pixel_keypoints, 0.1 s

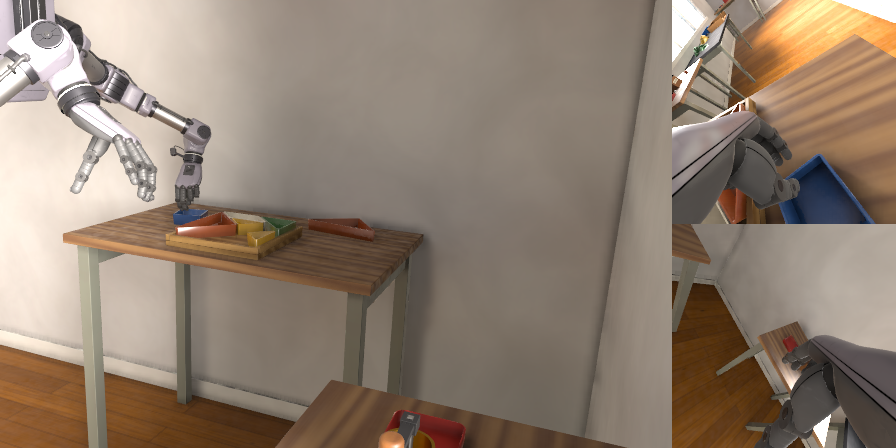R -366 -56 966, -10 100 0, 100 10 -1, 96, tips 15 -12 123, 26 105 124, 5 106 125, -16 106 122, -40 102 103. L -501 -67 1974, -2 89 46, 13 -45 88, 26, tips 15 -26 124, 22 -67 125, 5 -67 125, -11 -40 66, -27 -38 59. Base. Camera 489, 5 -97 -23

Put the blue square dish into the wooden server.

R284340500 L347421501353468499349474503t500498500i500502500m500500500r500500500l500500500 B500500500
